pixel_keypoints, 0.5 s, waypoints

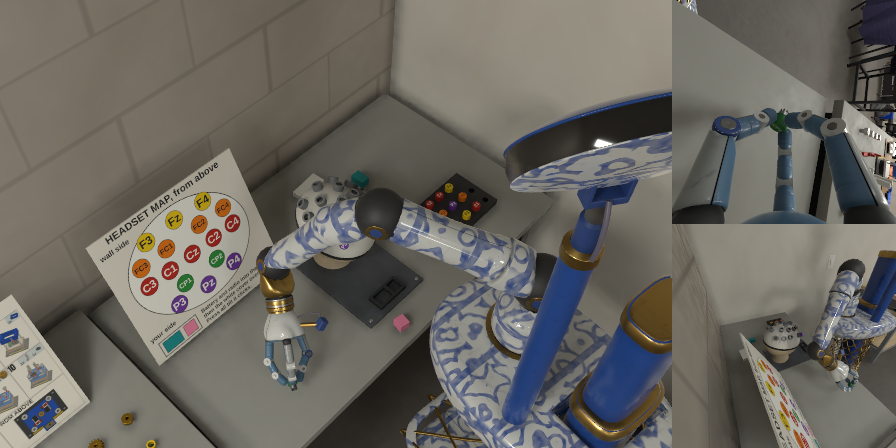R -95 330 1675, 15 98 9, -77 17 -61, 14, tips 0 -18 147, 8 5 144, -15 10 147. Base. Camera 2331, -1 -61 -79

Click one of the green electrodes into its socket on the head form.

R451663473459727497452734502t500508497i500500500m507490496
